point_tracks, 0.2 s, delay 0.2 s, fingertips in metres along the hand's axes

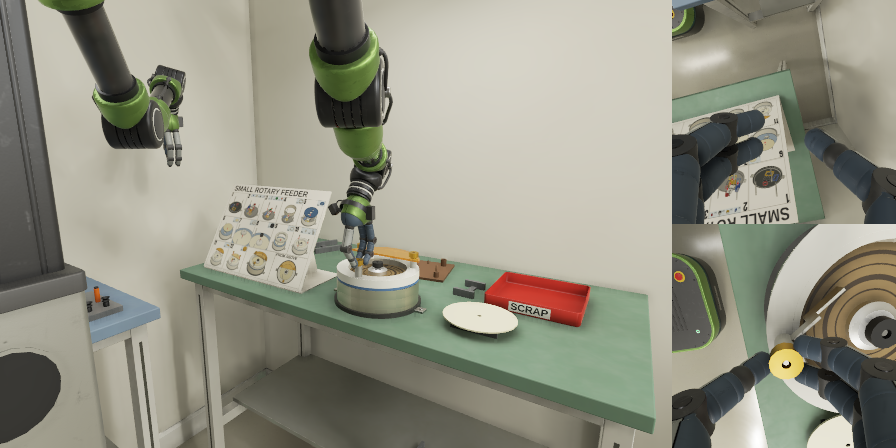R 53 84 947, 4 97 25, 61 -22 76, 14, tips 0 -16 145, 12 16 146, -12 14 146. L -504 -194 1231, 1 98 20, -56 -16 81, 30, tips 0 24 145, 12 -23 146, -12 -23 146. Base. Camera 409, -1 -98 -20
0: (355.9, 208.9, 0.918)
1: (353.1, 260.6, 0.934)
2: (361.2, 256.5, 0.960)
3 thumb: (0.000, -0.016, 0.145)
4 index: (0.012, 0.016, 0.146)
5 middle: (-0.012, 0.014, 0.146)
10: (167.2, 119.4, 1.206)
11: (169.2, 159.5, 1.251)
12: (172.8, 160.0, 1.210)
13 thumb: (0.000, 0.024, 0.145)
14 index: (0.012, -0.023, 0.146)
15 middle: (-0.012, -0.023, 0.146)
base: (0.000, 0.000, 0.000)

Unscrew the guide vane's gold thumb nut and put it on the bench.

0: (359.3, 208.0, 0.918)
1: (359.5, 259.0, 0.939)
2: (355.9, 256.3, 0.957)
3 thumb: (0.000, -0.005, 0.141)
4 index: (0.012, 0.010, 0.144)
5 middle: (-0.012, 0.008, 0.143)
10: (167.1, 119.5, 1.207)
11: (169.1, 159.6, 1.251)
12: (172.8, 160.1, 1.211)
13 thumb: (0.000, 0.024, 0.146)
14 index: (0.012, -0.024, 0.146)
15 middle: (-0.012, -0.024, 0.146)
